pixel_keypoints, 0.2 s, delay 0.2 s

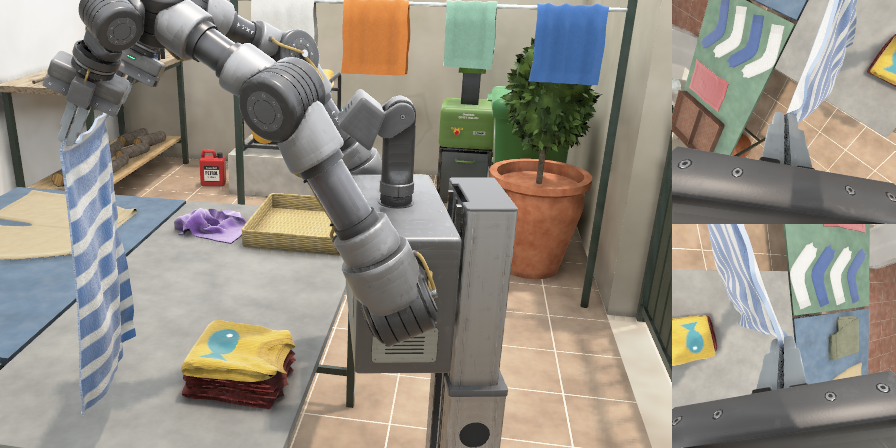R -433 -224 1385, -46 87 16, -89 -45 -12, 3. L -424 -141 1139, -47 76 46, 88 38 27, 3. Base. Camera 923, 1 -93 -37

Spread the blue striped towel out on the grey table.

R303237487281324487273318487 L259262484242365484224353483 B500500500
